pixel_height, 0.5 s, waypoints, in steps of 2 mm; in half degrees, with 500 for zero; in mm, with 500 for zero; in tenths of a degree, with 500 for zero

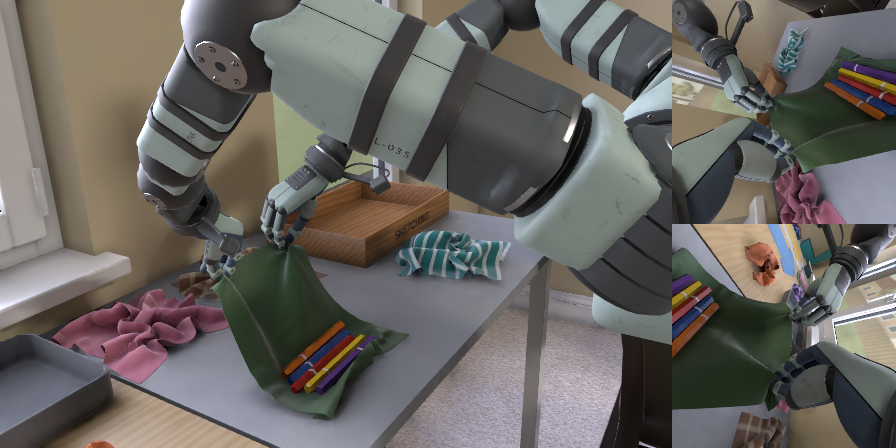R -90 335 898, -24 95 21, -79 -6 -61, 0, tips 13 37 102, 17 48 105, 4 47 104, -11 43 102. L -173 335 774, -24 96 18, -45 5 -89, 0, tips 12 -40 102, 18 -49 106, 3 -45 104, -11 -42 102. Base. Camera 1223, -1 33 94, 100 4 0

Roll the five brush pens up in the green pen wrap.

R275250434500508500500t502516492i500487495m500496498r500501500 L206286434500503500500t502497498i499508497m501501500r500499500 B500500500
